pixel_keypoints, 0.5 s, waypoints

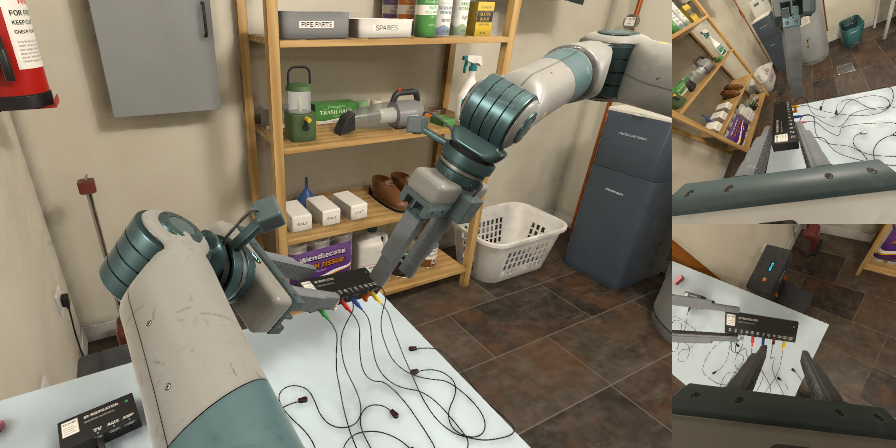R 87 69 627, -41 79 46, 68 -7 73, 62. L -26 86 585, 50 21 84, 60 62 -51, 44. Camera 1293, 2 -89 -45

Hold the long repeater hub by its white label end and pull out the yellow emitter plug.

R600471500549572522567565481 L424578499492612504469571495
